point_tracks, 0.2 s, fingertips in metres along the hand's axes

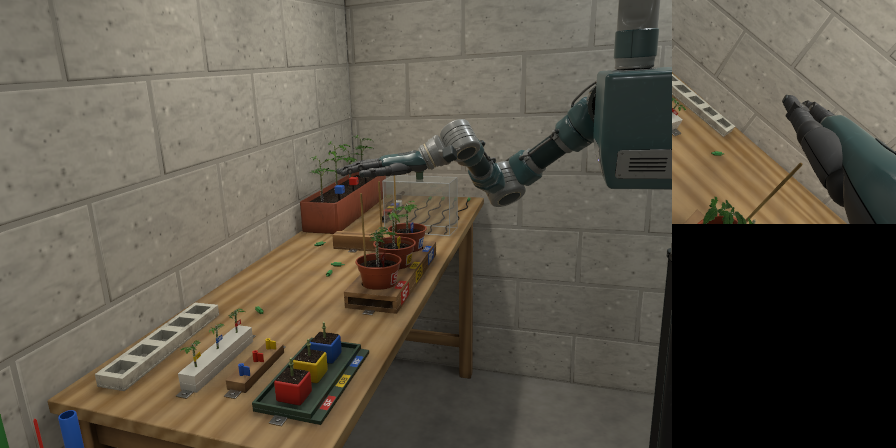R 96 -56 1260, -41 86 29, -90 -43 0, 29, tips 56 104 74, 27 143 97, 4 153 102, -18 145 97, -40 123 85. Base. Camera 549, -6 -96 -27
0: (400.8, 150.6, 1.225)
1: (386.9, 202.9, 1.260)
2: (367.3, 193.5, 1.260)
3 thumb: (0.056, 0.104, 0.074)
4 index: (0.027, 0.143, 0.097)
5 middle: (0.004, 0.153, 0.102)
6 ring: (-0.018, 0.145, 0.097)
7 little: (-0.040, 0.123, 0.085)
base: (0.000, 0.000, 0.000)

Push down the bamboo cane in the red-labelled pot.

0: (423.0, 146.0, 1.211)
1: (408.6, 199.0, 1.246)
2: (388.9, 189.7, 1.246)
3 thumb: (0.056, 0.105, 0.073)
6 ring: (-0.018, 0.144, 0.098)
7 little: (-0.039, 0.123, 0.085)
